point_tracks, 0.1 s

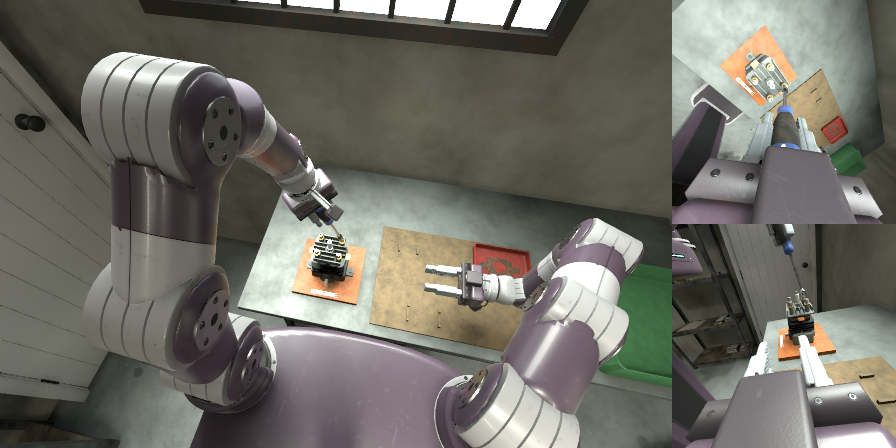R 237 138 792, -98 -13 18, 21 -82 53, 40. L -27 -21 711, 26 39 88, 81 -59 2, 31. Base. Camera 1718, 0 -55 -84
0: (479.0, 285.3, 0.771)
1: (428.3, 288.6, 0.776)
2: (429.4, 266.9, 0.808)
10: (305.0, 188.1, 0.605)
11: (332.2, 207.4, 0.712)
12: (314.0, 220.5, 0.711)
base: (0.000, 0.000, 0.000)

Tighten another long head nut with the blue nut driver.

0: (478.9, 285.2, 0.771)
1: (428.2, 288.5, 0.777)
2: (429.3, 266.8, 0.809)
10: (304.5, 188.7, 0.607)
11: (326.2, 211.8, 0.713)
12: (319.1, 216.9, 0.712)
